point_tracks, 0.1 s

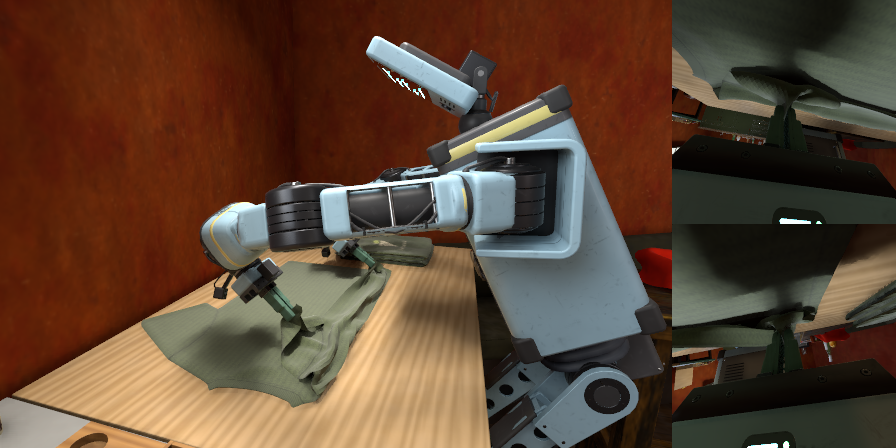R 109 119 1211, 77 63 -12, 30 -20 93, 4. L -97 186 810, 69 72 -7, 30 -21 93, 4. Base. Camera 427, 1 -98 -21
0: (340.1, 237.0, 1.225)
1: (368.9, 262.3, 1.200)
2: (370.6, 260.1, 1.222)
10: (249.6, 270.3, 0.818)
11: (290.8, 309.7, 0.821)
12: (286.0, 314.5, 0.799)
base: (0.000, 0.000, 0.000)

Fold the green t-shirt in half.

0: (338.1, 239.1, 1.229)
1: (367.1, 264.1, 1.204)
2: (368.7, 261.9, 1.225)
10: (244.8, 275.9, 0.825)
11: (285.6, 315.0, 0.827)
12: (281.0, 319.6, 0.806)
